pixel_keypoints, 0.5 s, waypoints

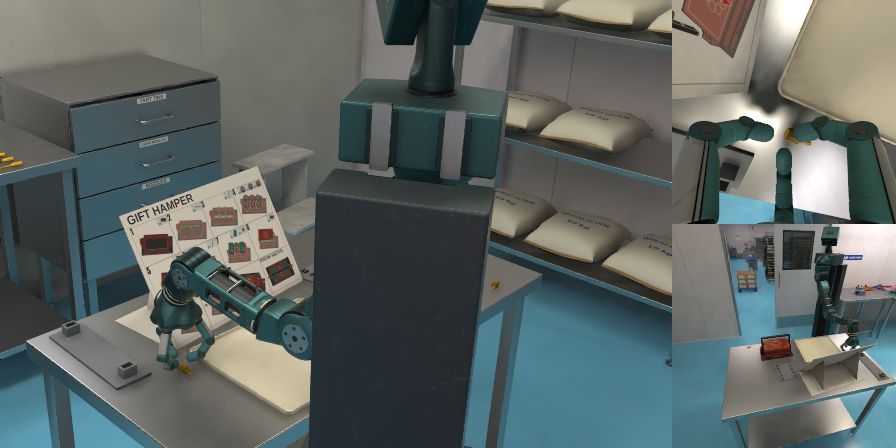R -313 277 1648, -1 93 37, 67 28 -69, 26, tips 0 -21 137, 18 11 137, -18 10 137. Base. Camera 936, 4 -92 -40

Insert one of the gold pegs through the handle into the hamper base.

R341637504337708505351723503t500500500i500500500m500500500 B500500500
